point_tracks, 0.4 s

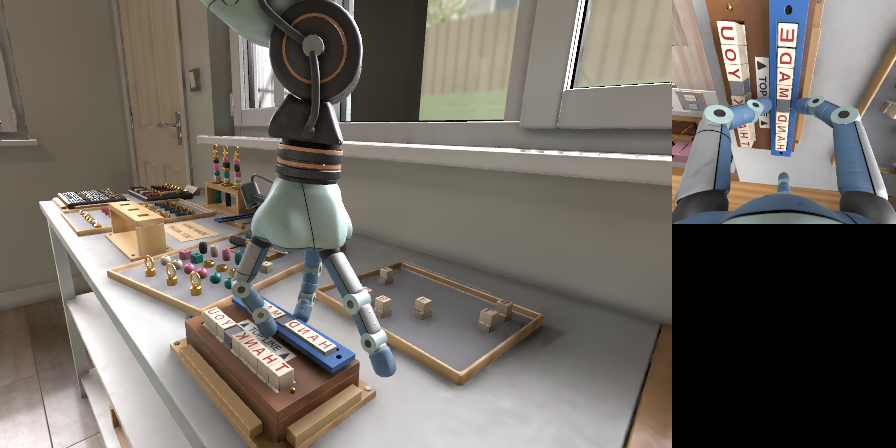R -44 101 364, -12 96 25, 95 4 30, 90, tips 0 -25 147, 19 12 146, -97 56 127. Base. Camera 1003, 2 -97 -25
0: (303.8, 207.8, 0.334)
1: (237.1, 323.6, 0.348)
2: (343.3, 318.5, 0.381)
3: (0.000, -0.025, 0.147)
4: (0.019, 0.012, 0.146)
5: (-0.097, 0.056, 0.127)
base: (0.000, 0.000, 0.000)

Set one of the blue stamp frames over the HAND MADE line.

0: (303.9, 207.6, 0.334)
1: (227.2, 323.9, 0.345)
2: (351.7, 317.8, 0.384)
3: (0.000, -0.038, 0.147)
4: (0.035, 0.021, 0.145)
5: (-0.098, 0.056, 0.126)
